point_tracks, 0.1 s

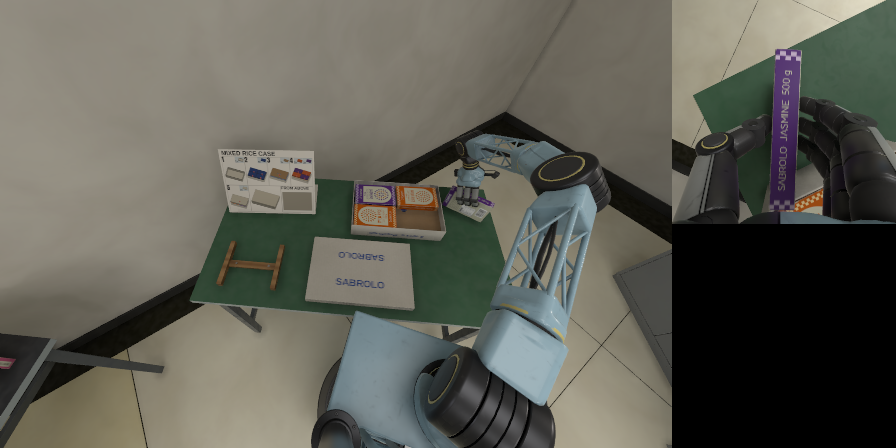R 610 -117 1157, 35 68 65, -56 71 -44, 26, tips 0 -25 175, 30 24 177, 0 24 177, -30 24 178. Base. Camera 1019, 0 -55 -84
0: (469.9, 176.0, 1.079)
1: (471.8, 193.8, 1.167)
2: (468.5, 200.5, 1.147)
3: (0.000, -0.025, 0.175)
4: (0.030, 0.024, 0.177)
5: (0.000, 0.024, 0.177)
6: (-0.030, 0.024, 0.178)
base: (0.000, 0.000, 0.000)

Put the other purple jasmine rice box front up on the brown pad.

0: (470.4, 171.9, 1.057)
1: (471.2, 192.0, 1.141)
2: (467.6, 196.2, 1.131)
3: (0.000, -0.006, 0.167)
4: (0.030, 0.013, 0.174)
5: (0.000, 0.014, 0.174)
6: (-0.030, 0.013, 0.174)
